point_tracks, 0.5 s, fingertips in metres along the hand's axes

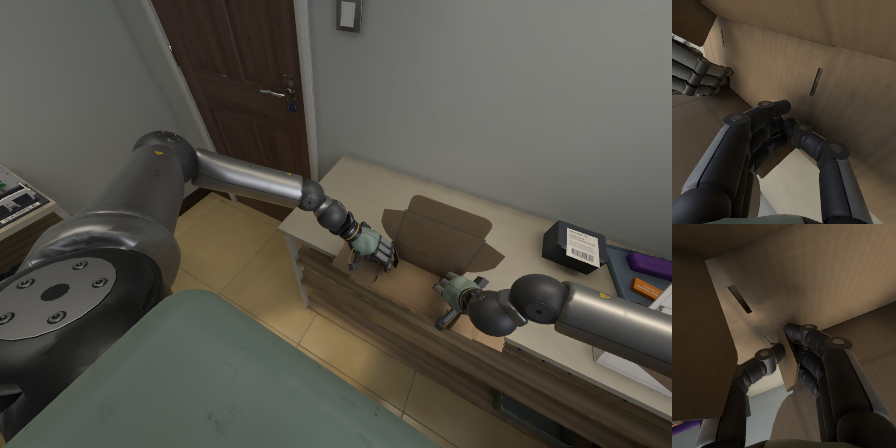R 312 176 659, 15 8 99, -76 -63 17, 0, tips 0 -6 141, 23 9 146, 0 7 147, -23 5 146. L 148 111 713, 68 58 44, -65 22 73, 0, tips 0 8 145, 23 -2 145, 0 -7 147, -23 -1 145. Base. Head 30 50. Camera 1447, 0 -64 -77
0: (466.7, 297.6, 0.541)
1: (452.9, 290.1, 0.657)
2: (446.7, 285.2, 0.661)
3 thumb: (0.000, -0.006, 0.141)
4 index: (0.023, 0.009, 0.146)
5 middle: (0.000, 0.007, 0.147)
6 ring: (-0.023, 0.005, 0.146)
10: (359.1, 238.3, 0.660)
11: (382.5, 261.2, 0.720)
12: (387.9, 260.5, 0.706)
13 thumb: (0.000, 0.008, 0.145)
14 index: (0.023, -0.002, 0.145)
15 middle: (0.000, -0.007, 0.147)
16 ring: (-0.023, -0.001, 0.145)
base: (0.000, 0.000, 0.000)
head: (0.525, 0.873)

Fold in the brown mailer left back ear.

0: (464.7, 298.8, 0.549)
1: (451.5, 291.8, 0.665)
2: (445.3, 286.9, 0.669)
3 thumb: (0.000, 0.017, 0.127)
4 index: (0.023, -0.009, 0.138)
5 middle: (0.000, -0.013, 0.138)
6 ring: (-0.023, -0.012, 0.138)
10: (361.0, 225.6, 0.622)
11: (385.8, 250.6, 0.682)
12: (391.7, 249.6, 0.667)
13 thumb: (0.000, 0.005, 0.144)
14 index: (0.023, -0.002, 0.146)
15 middle: (0.000, -0.003, 0.146)
16 ring: (-0.023, -0.002, 0.146)
